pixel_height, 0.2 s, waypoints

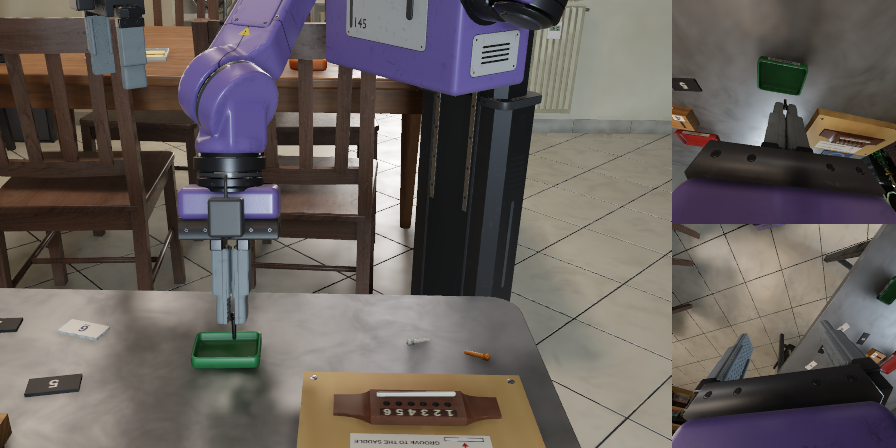R -276 185 894, 0 100 0, 61 0 -80, 94. L -99 359 600, 1 96 -29, 100 0 3, 6. Camera 427, 0 40 91, 100 -1 0

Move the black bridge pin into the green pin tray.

R117070241 L224322047495500501494
